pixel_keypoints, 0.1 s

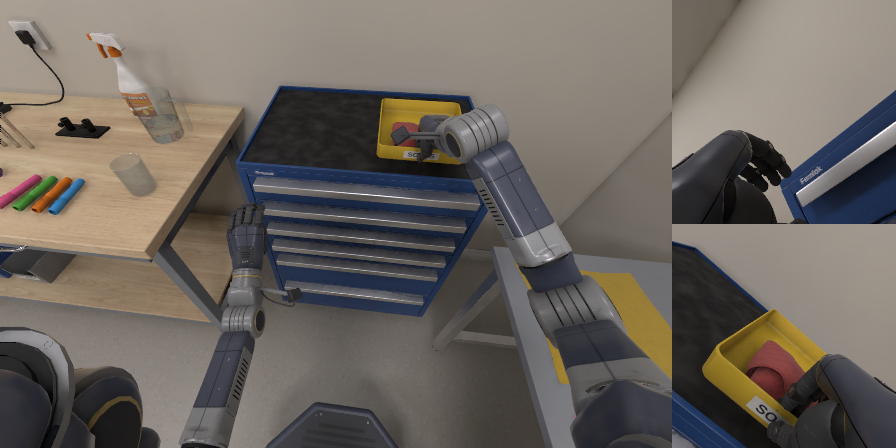R 198 -164 643, 2 37 93, 2 -93 37, 0, tips 16 38 124, 22 50 126, 5 49 125, -12 49 120, -27 50 108. L -181 -11 670, -5 -54 84, 1 84 54, 42, tips 15 -18 124, 21 -76 125, 4 -75 126, -13 -76 122, -28 -78 109. Base. Head 7 50. Camera 662, 0 -64 -77

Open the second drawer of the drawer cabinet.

R599337498584399498583388498t505540477i496476487m500488493r500497499l500499500 L421552585433519571429487564t500500500i500500500m500500500r500500500l500501500 B500500500
